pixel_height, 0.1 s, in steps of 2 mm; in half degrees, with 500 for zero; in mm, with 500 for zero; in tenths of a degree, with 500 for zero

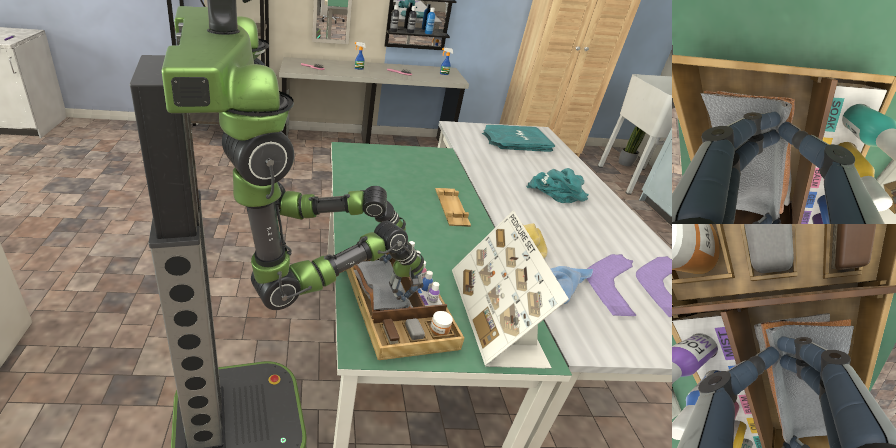R 269 969 1082, 0 100 0, -98 0 -21, 0, tips 0 -14 143, 12 1 145, -12 2 145. L 239 969 1269, 0 100 0, 98 0 20, 0, tips 0 3 143, 12 -12 144, -12 -11 146. Base. Camera 1866, 4 56 83, 100 -7 0

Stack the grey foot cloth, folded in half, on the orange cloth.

R402294448500500500500t500511496i500494496m500493495 L387256448500500500500t500491494i500506498m500512495
